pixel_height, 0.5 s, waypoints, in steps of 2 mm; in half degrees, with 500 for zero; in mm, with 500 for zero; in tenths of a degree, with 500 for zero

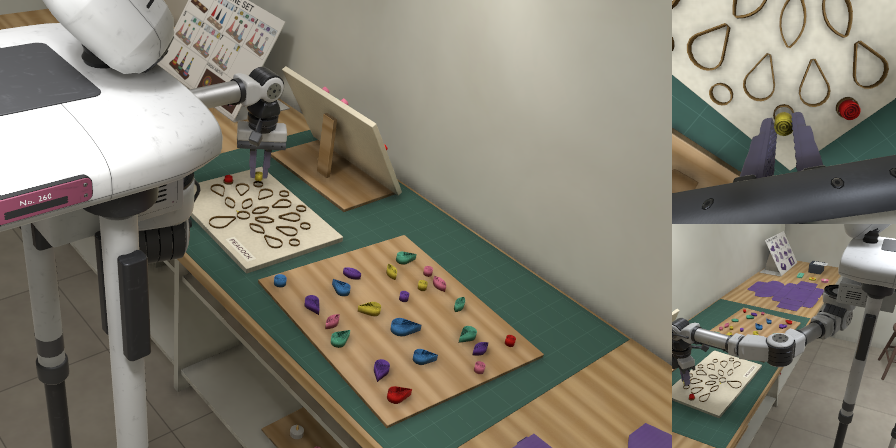R -70 991 1685, 0 100 0, -99 0 -11, 18. Base. Camera 1843, 6 55 83, 99 -11 0

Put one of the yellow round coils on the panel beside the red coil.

R258176419500500500496 B500500500
